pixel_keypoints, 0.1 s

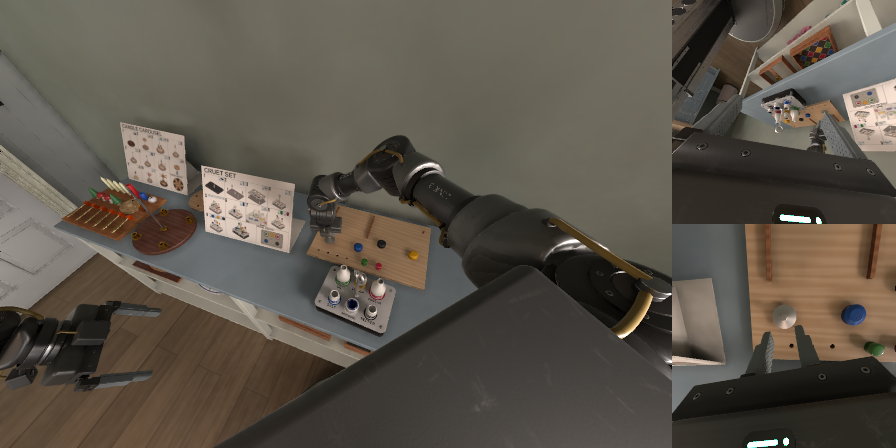R -31 36 905, 4 37 93, 99 10 -8, 31. L -375 234 452, 54 38 75, -33 -72 61, 110. Base. Camera 816, 0 -65 -76

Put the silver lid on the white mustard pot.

R491494531486509527499510530 L226674500318627500306729500 B500500500
